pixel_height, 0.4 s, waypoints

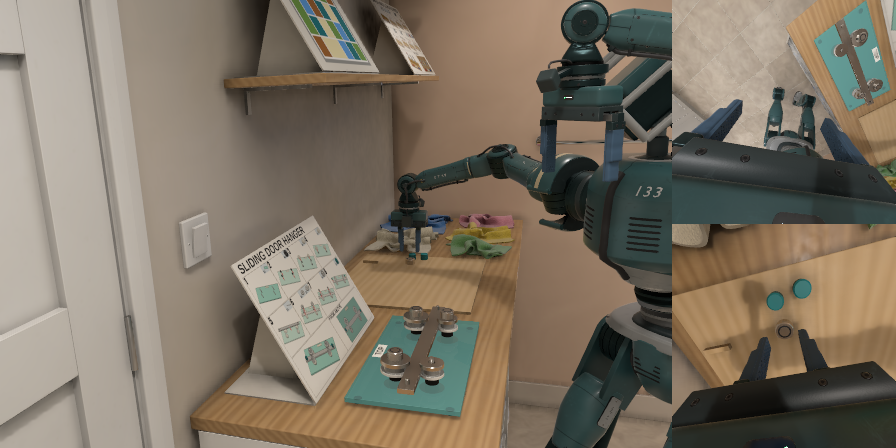R 212 508 1787, -1 100 -1, 95 1 -32, 40. L 360 136 869, 0 100 0, -40 0 92, 110. Base. Camera 570, -1 23 97, 100 5 0

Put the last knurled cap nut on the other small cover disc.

R409258026500500500500 L577168434 B500500500
